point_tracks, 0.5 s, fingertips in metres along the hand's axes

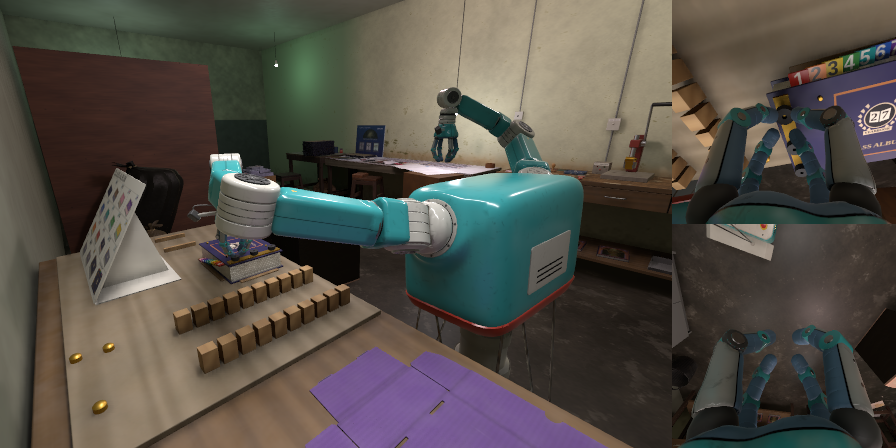R 407 -246 1210, 2 95 30, -15 -30 94, 28, tips 0 -21 123, 21 0 123, 0 21 124, -21 0 123. L -261 69 838, 1 95 30, -95 -9 31, 22, tips 0 19 122, 17 0 122, 0 -16 122, -17 0 123. Base. Camera 410, -1 -95 -30
0: (445.7, 124.4, 1.174)
1: (446.1, 158.5, 1.187)
2: (440.1, 157.1, 1.233)
3 thumb: (0.000, -0.021, 0.123)
4 index: (0.021, 0.000, 0.123)
5 middle: (0.000, 0.021, 0.124)
6 ring: (-0.021, 0.000, 0.123)
10: (229.8, 204.7, 0.802)
11: (228.2, 248.5, 0.845)
12: (241.8, 250.3, 0.832)
13 thumb: (0.000, 0.019, 0.122)
14 index: (0.017, 0.000, 0.122)
15 middle: (0.000, -0.016, 0.122)
16 ring: (-0.017, 0.000, 0.123)
base: (0.000, 0.000, 0.000)

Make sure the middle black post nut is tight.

0: (445.6, 124.5, 1.174)
1: (446.0, 158.5, 1.188)
2: (440.0, 157.2, 1.233)
3 thumb: (0.000, -0.020, 0.123)
5 middle: (0.000, 0.020, 0.124)
10: (245.9, 200.0, 0.828)
11: (241.4, 245.5, 0.850)
12: (258.7, 241.6, 0.877)
13 thumb: (0.000, 0.020, 0.122)
14 index: (0.021, 0.000, 0.123)
15 middle: (0.000, -0.021, 0.123)
16 ring: (-0.021, 0.000, 0.123)
